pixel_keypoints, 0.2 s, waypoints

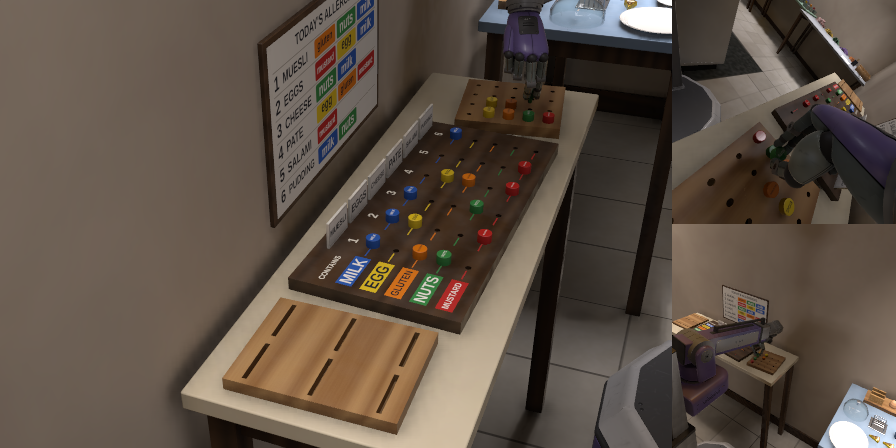R 354 -245 1622, 3 82 57, -3 58 -82, 13, tips 16 32 122, 24 60 122, 6 60 124, -8 29 64, -17 31 56. Base. Camera 742, -2 -84 -54

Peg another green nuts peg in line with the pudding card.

R691239442683327446684336453t500514495i499494499m499492497r499500499l501500501 B500499500
